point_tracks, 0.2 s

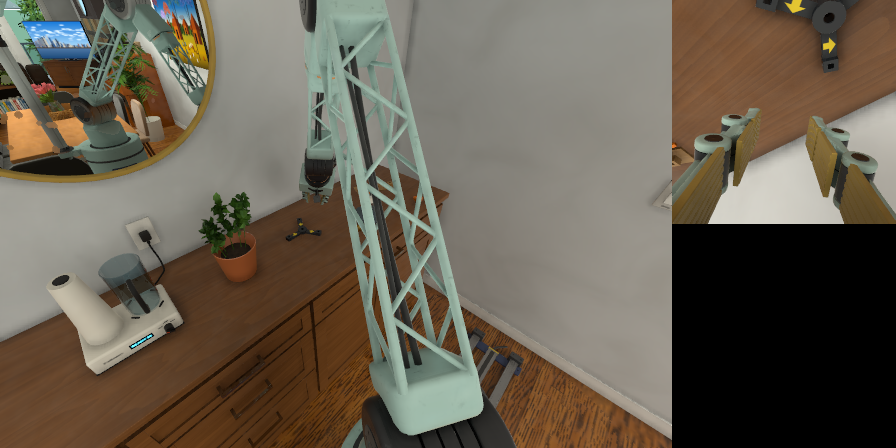R -88 -109 1185, -11 24 96, -99 -15 -7, 50. Camera 778, 0 -79 -61
0: (315.3, 187.2, 1.069)
1: (322.4, 198.8, 1.187)
2: (306.1, 196.2, 1.182)

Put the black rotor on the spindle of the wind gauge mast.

0: (306.7, 191.3, 1.086)
1: (313.7, 201.7, 1.206)
2: (297.4, 201.6, 1.196)
